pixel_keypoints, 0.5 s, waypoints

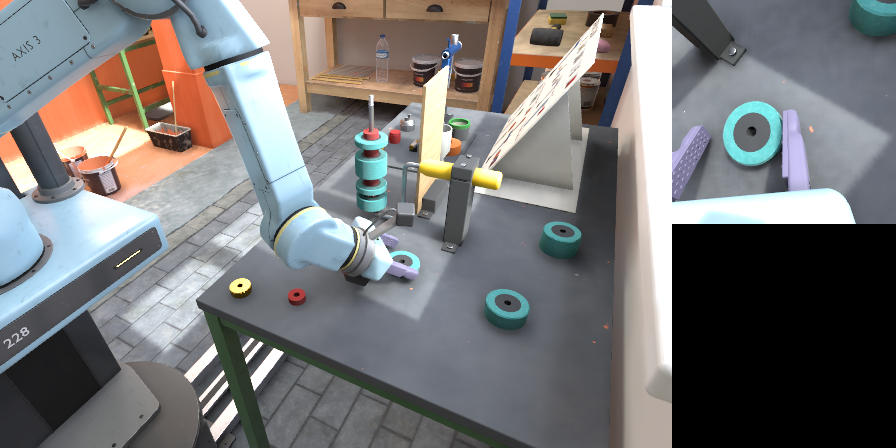R 110 71 640, 82 33 47, 24 55 -80, 72. Camera 452, -5 -81 -58

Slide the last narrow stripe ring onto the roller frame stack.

R507535503564554479577587529
